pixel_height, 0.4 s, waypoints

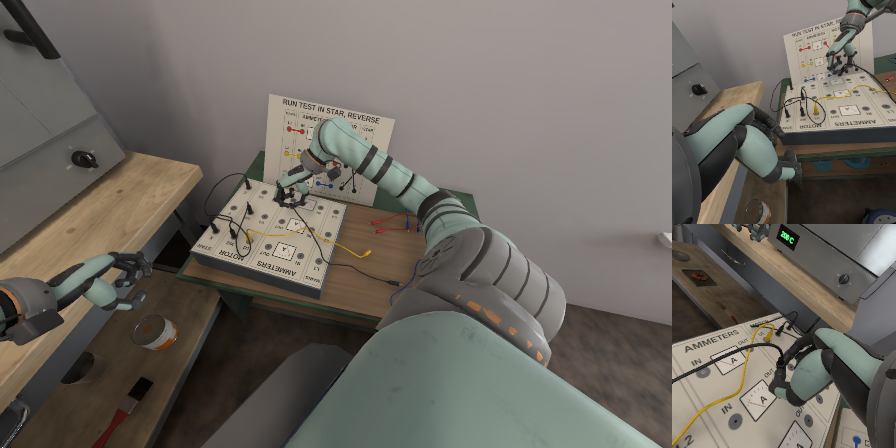R -65 440 385, 3 96 -28, -100 1 -7, 2, tips 15 28 90, 16 48 92, 6 38 53. L -261 382 143, 46 88 11, 24 0 -97, 11, tips 14 -22 90, 14 -57 92, 6 -36 62. Base. Head -46 46. Camera 607, 9 79 61, 99 -11 0

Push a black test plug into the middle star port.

R242193164458527502498t501508496i501491494m500499501 L148285225500500500499t500500500i500500500m500500500 B500500500 E500500
